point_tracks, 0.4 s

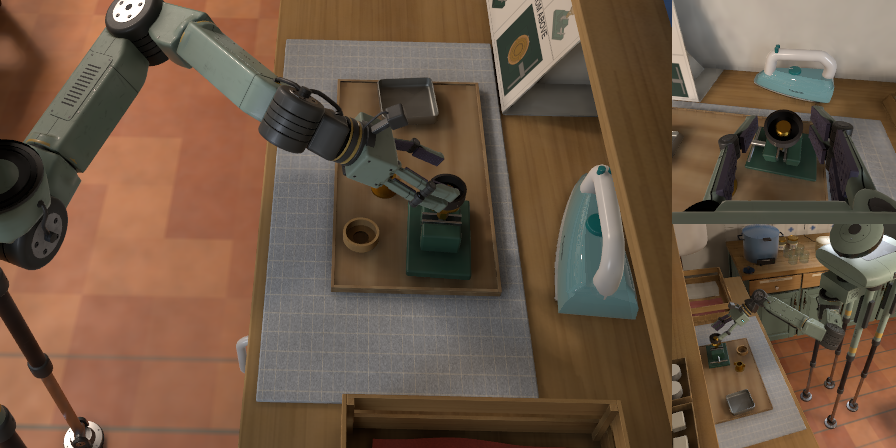R 145 -68 1230, 83 28 49, 9 79 -61, 66. Base. Camera 1101, 1 -61 -79
0: (368.3, 149.4, 1.172)
1: (430.6, 154.0, 1.257)
2: (440.5, 199.0, 1.204)
base: (0.000, 0.000, 0.000)

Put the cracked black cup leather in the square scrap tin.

0: (376.6, 157.3, 1.186)
1: (437.7, 161.4, 1.271)
2: (447.6, 206.0, 1.219)
